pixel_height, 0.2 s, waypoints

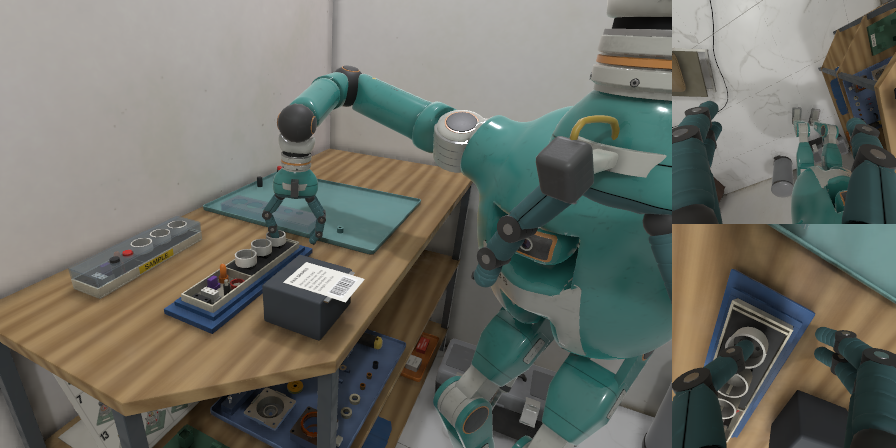R -78 404 812, -4 100 0, 100 4 4, 63, tips 0 -41 147, 12 40 146, -12 40 147. L 165 174 230, 0 100 0, -53 0 85, 126, tips 0 75 145, 12 -74 147, -12 -74 147. Base. Camera 462, 1 42 91, 100 -3 0

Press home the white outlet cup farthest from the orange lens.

R293230064500500496504t500497501i500501500m500500500 L574319288 B500500500
